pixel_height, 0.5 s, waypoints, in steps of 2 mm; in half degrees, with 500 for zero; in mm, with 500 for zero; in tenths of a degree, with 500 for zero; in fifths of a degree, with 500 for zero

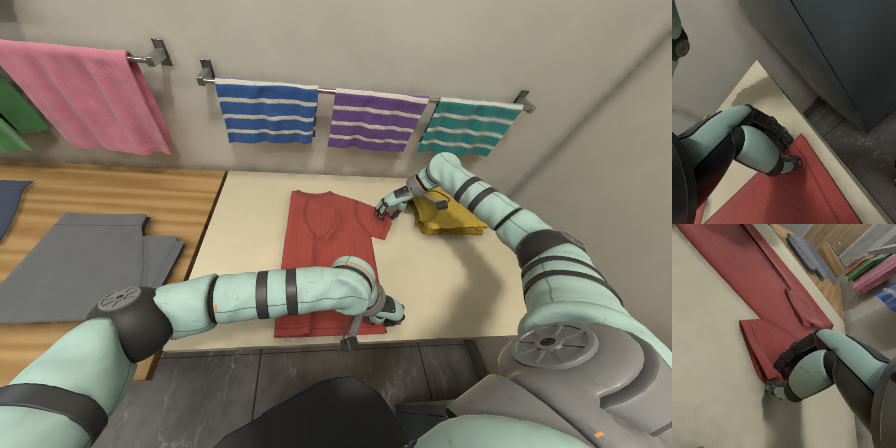R 212 512 451, -1 100 0, -100 -1 -7, 17, tips 12 23 104, 18 52 105, 3 53 105. L 152 512 141, 0 100 0, -100 0 -7, 17, tips 12 -24 105, 18 -54 105, 3 -53 105. Base. Head -26 39. Camera 1266, 8 78 62, 99 -10 0

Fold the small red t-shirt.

R385217375500500499483t500508500i500489500m500491500 L377321376500500500483t500490500i500509500m500510500 B500499500
